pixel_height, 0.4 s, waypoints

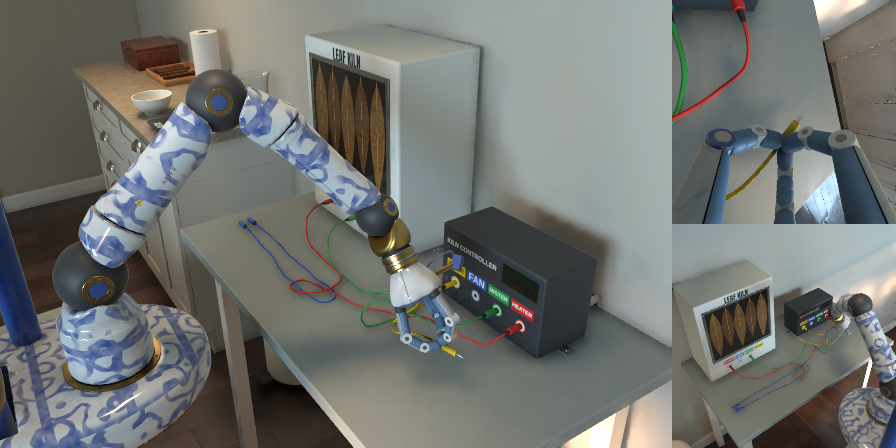R 152 688 871, 41 80 -43, -33 -31 -89, 1, tips 0 -10 133, 4 3 130, -8 7 134. Base. Camera 758, -2 46 89, 100 5 0

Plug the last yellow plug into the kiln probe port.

R412307085499475500499t500509494i493496495m511492491 B500500500
